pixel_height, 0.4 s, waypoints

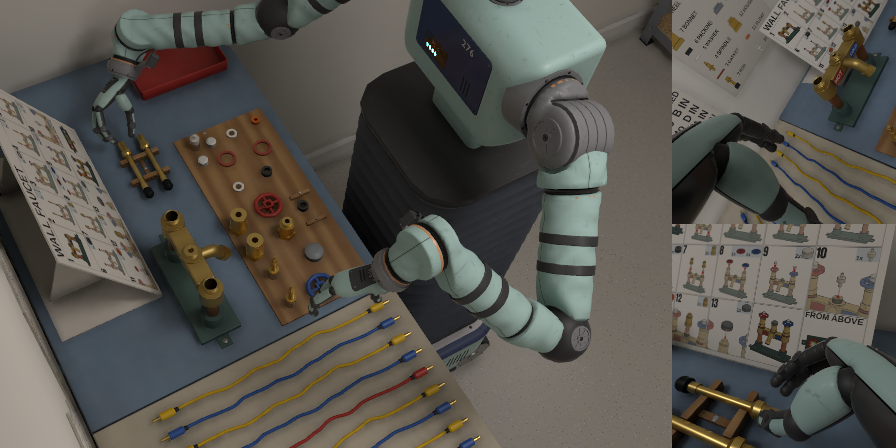R -293 1419 1026, 35 72 -60, -87 0 -50, 24, tips 13 21 104, 20 57 106, 5 58 105. L 129 1213 583, 0 100 0, 98 0 17, 81, tips 13 10 103, 18 -89 104, 3 -90 105. Base. Camera 1458, 8 86 51, 100 -9 0

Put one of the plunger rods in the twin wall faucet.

R122142012500501499500t500500500i500500500m500500500 L345301245 B500500500
